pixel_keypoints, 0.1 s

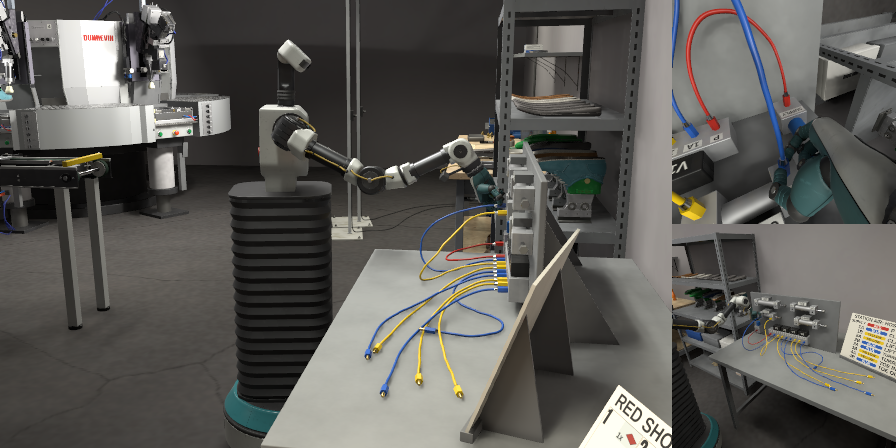R 521 -53 2202, 64 54 -54, 14 60 78, 3, tips 20 34 107, 19 58 108, 7 45 62, -10 43 56, -22 42 50. Base. Camera 651, -1 -97 -22

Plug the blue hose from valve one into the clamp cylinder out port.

R637443500665472502665476499t500512494i502490494m500500500r500500500l501500500 B500500500
